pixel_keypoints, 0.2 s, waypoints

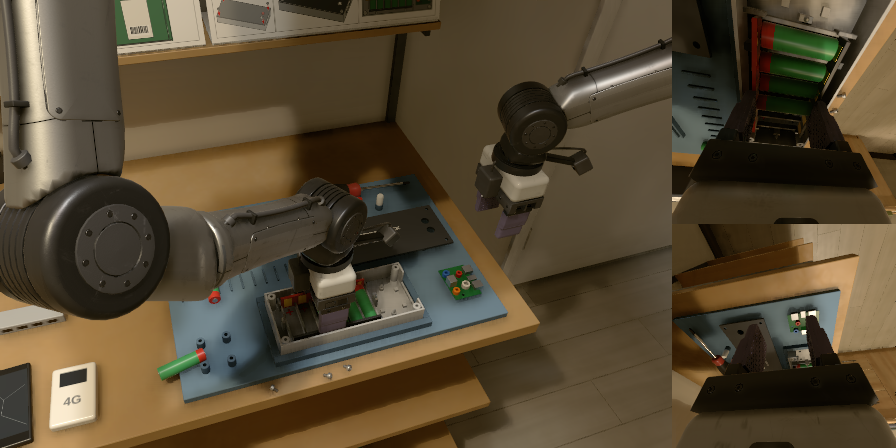R 246 -13 842, -4 72 70, 32 67 -67, 51. L -17 113 798, -4 72 70, 33 67 -67, 64. Base. Camera 688, 4 -72 -69

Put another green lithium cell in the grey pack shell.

R681390500 L490530500497654496477580504 B500500500
